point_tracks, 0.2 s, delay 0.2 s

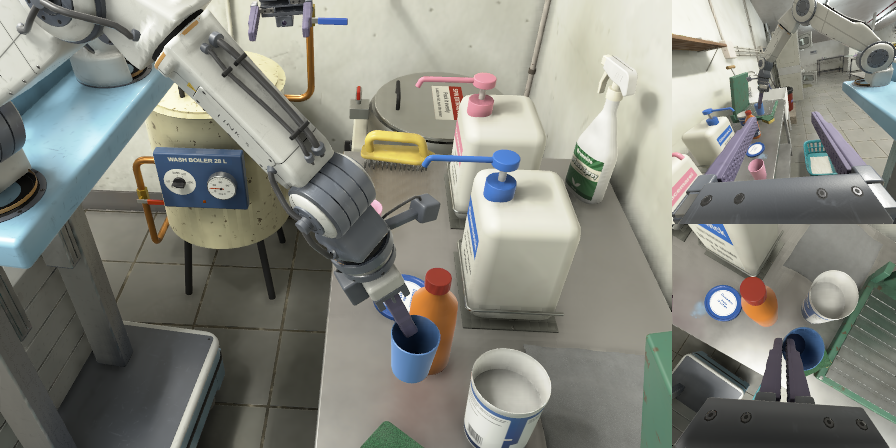R 86 122 746, 37 62 70, 37 59 -72, 5. L -97 -328 1029, 1 70 -71, -100 6 4, 80. Camera 744, 0 -76 -65
0: (372.8, 266.8, 0.662)
1: (399.6, 314.5, 0.755)
2: (408.8, 328.9, 0.737)
10: (281.7, 0.1, 1.114)
11: (249.1, 32.9, 1.031)
12: (307.3, 28.4, 1.026)

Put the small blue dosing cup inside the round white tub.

0: (460.5, 249.2, 0.622)
1: (479.3, 303.1, 0.713)
2: (490.3, 318.6, 0.695)
10: (281.7, 0.0, 1.114)
11: (249.1, 32.8, 1.031)
12: (307.2, 28.4, 1.026)
